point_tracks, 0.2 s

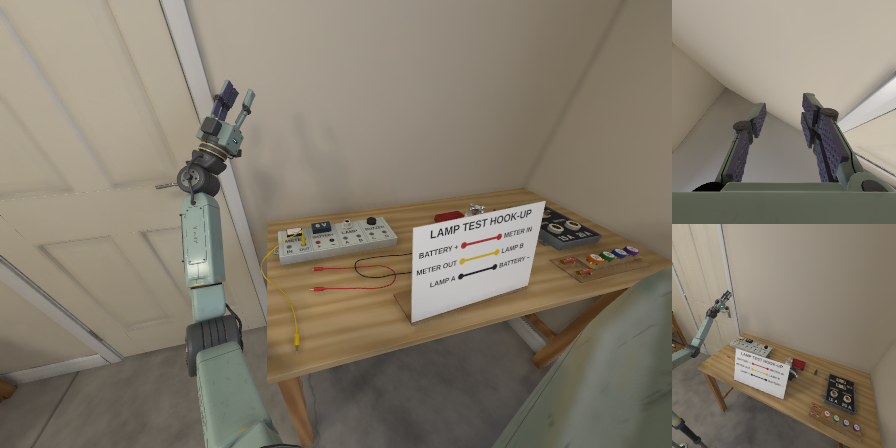R -246 -329 571, 34 -93 12, -93 -32 16, 46. Base. Head -33 36. Camera 554, 0 -81 -59
0: (219.6, 135.7, 0.556)
1: (249.9, 97.0, 0.565)
2: (227.6, 91.1, 0.576)
base: (0.000, 0.000, 0.000)
head: (-0.575, 0.628)

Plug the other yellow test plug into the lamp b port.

0: (209.7, 149.9, 0.543)
1: (252.3, 122.4, 0.567)
2: (232.0, 109.4, 0.574)
